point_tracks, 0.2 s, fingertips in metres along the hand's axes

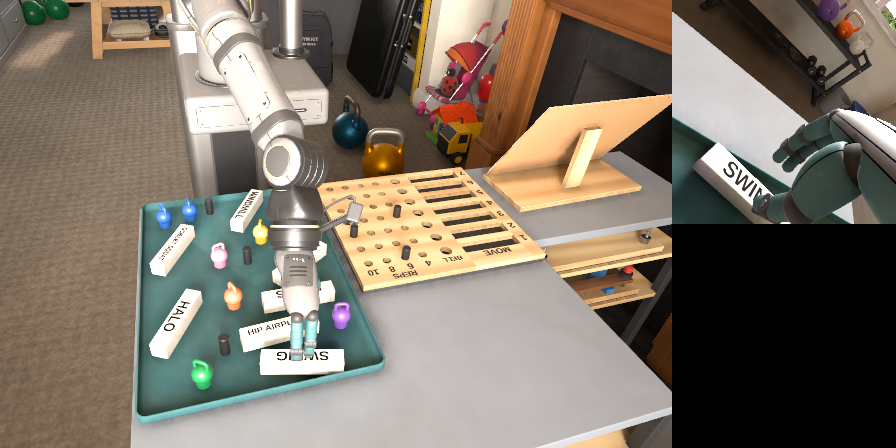R -40 142 612, -5 80 60, 5 60 -80, 33, tips 12 17 105, 17 62 106, 4 62 106. Base. Camera 548, 5 -80 -60
0: (304.1, 263.9, 0.541)
1: (303.4, 319.2, 0.634)
2: (303.2, 352.0, 0.591)
3 thumb: (0.012, 0.017, 0.105)
4 index: (0.017, 0.062, 0.106)
5 middle: (0.004, 0.062, 0.106)
base: (0.000, 0.000, 0.000)

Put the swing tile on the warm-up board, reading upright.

0: (304.0, 263.4, 0.541)
1: (303.2, 319.0, 0.633)
2: (303.0, 351.8, 0.591)
3 thumb: (0.012, 0.016, 0.105)
